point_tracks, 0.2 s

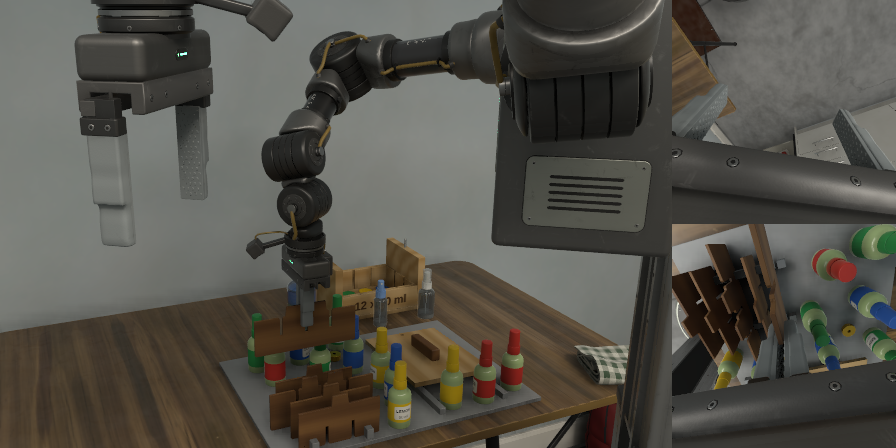R -53 162 1263, -1 95 30, -40 -28 87, 4. L -128 -15 530, 0 96 29, -23 29 -93, 110. Base. Camera 1441, 0 -96 -29
0: (304.0, 251.4, 1.227)
1: (306.8, 319.3, 1.252)
2: (301.8, 314.0, 1.273)
10: (146.6, 32.1, 0.495)
11: (113.2, 228.4, 0.470)
12: (195.1, 181.5, 0.591)
base: (0.000, 0.000, 0.000)

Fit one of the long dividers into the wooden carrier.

0: (306.6, 219.3, 1.231)
1: (309.4, 287.3, 1.258)
2: (305.2, 283.2, 1.275)
10: (146.8, 32.0, 0.495)
11: (113.2, 228.4, 0.469)
12: (195.2, 181.5, 0.590)
